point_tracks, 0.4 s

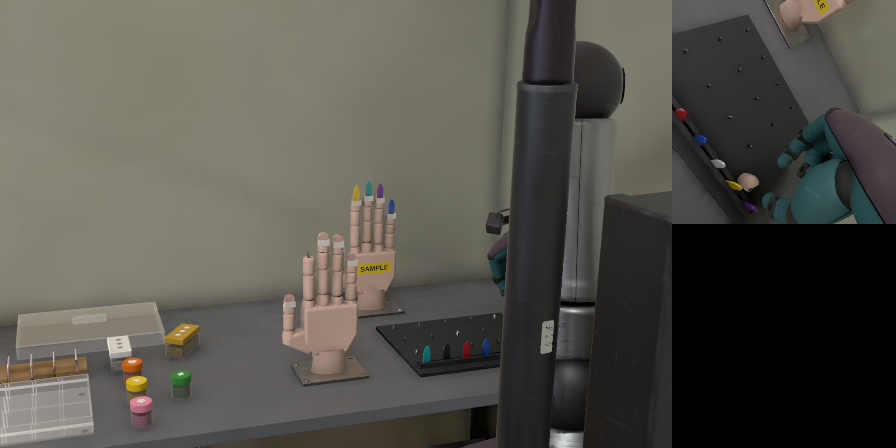R 305 122 1496, 28 93 23, -54 -5 84, 15, tips 15 25 124, 15 68 125, 6 44 74, -10 40 66, -22 39 60. Camera 616, 1 -96 -27
0: (501.7, 229.1, 1.468)
1: (526.3, 297.5, 1.481)
2: (511.1, 295.0, 1.511)
3: (0.015, 0.025, 0.124)
4: (0.015, 0.068, 0.125)
5: (0.006, 0.044, 0.074)
6: (-0.010, 0.040, 0.066)
7: (-0.022, 0.039, 0.060)

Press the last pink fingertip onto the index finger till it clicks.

0: (497.0, 232.6, 1.493)
1: (522.2, 301.8, 1.484)
2: (518.2, 298.2, 1.520)
3: (0.015, 0.026, 0.124)
5: (0.006, 0.044, 0.075)
7: (-0.021, 0.039, 0.060)
